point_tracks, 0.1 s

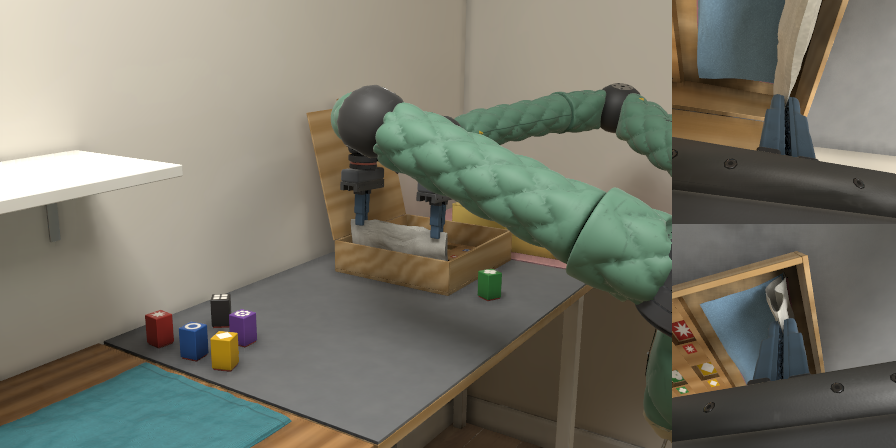R 219 19 1678, -3 98 20, -61 14 -78, 2. L 59 -10 1796, -3 98 19, -61 14 -78, 2. Base. Camera 564, -1 -97 -25
0: (439.0, 176.8, 1.654)
1: (438.5, 230.8, 1.687)
2: (433.3, 232.3, 1.669)
10: (362.2, 167.6, 1.773)
11: (357.7, 219.5, 1.788)
12: (363.2, 218.2, 1.805)
base: (0.000, 0.000, 0.000)

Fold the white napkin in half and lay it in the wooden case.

0: (443.7, 180.2, 1.673)
1: (442.5, 233.9, 1.703)
2: (436.7, 235.3, 1.683)
10: (368.0, 170.9, 1.793)
11: (361.8, 222.3, 1.803)
12: (367.9, 221.3, 1.823)
